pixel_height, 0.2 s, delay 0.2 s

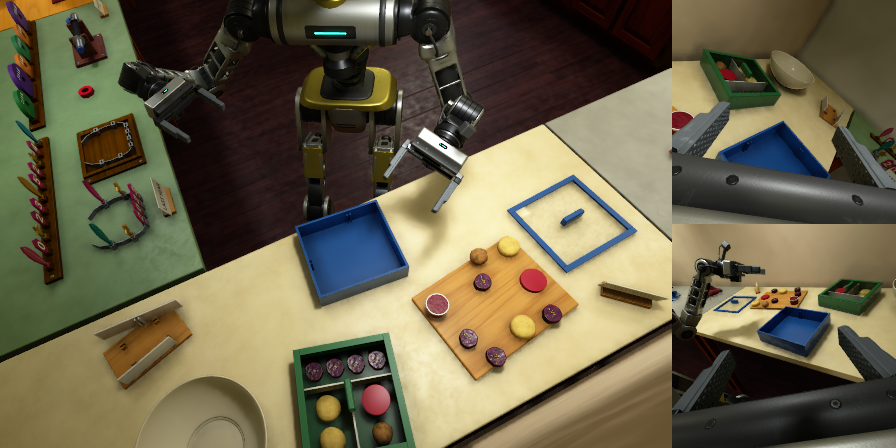R -370 659 721, 82 23 -53, -54 -2 -84, 110. L 95 695 515, -60 24 -77, -79 -31 52, 110. Base. Camera 940, -8 84 54, 100 9 0

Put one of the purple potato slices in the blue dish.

R202121279501500500500 L411191243500500500500 B589505560
